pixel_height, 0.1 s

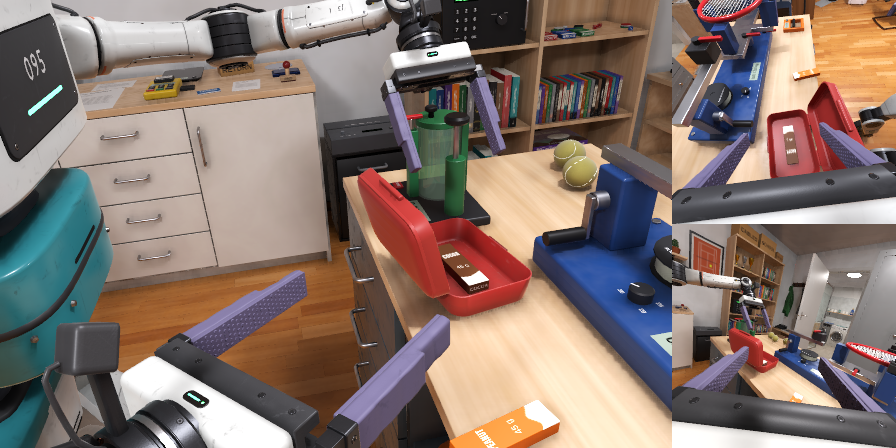R -4 262 333, 62 7 78, 78 -7 -62, 128. L 156 303 743, 21 78 -60, -95 1 -32, 128. Camera 500, -4 48 88, 100 8 0

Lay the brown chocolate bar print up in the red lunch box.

done
